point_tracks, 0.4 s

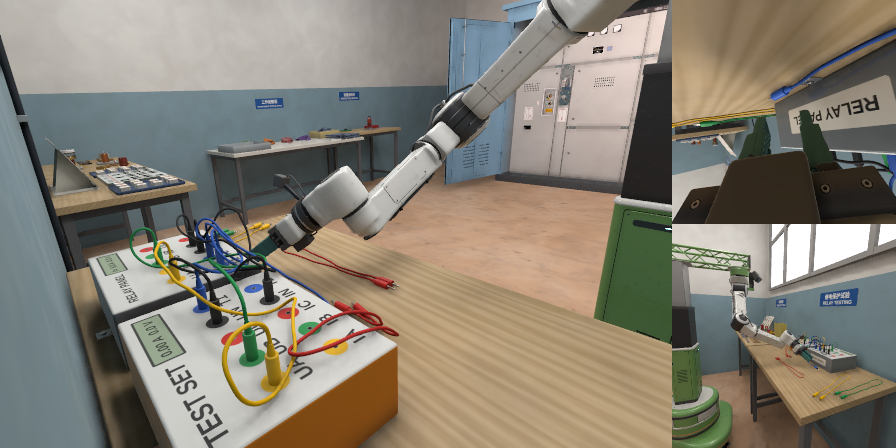R -159 57 748, -76 53 39, -25 31 -92, 36. Base. Camera 335, -6 -95 -31
0: (300.3, 220.0, 0.701)
1: (264.6, 245.6, 0.773)
2: (252.7, 255.9, 0.722)
base: (0.000, 0.000, 0.000)

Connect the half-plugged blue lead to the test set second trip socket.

0: (292.0, 227.1, 0.712)
1: (257.6, 251.7, 0.784)
2: (245.4, 262.3, 0.733)
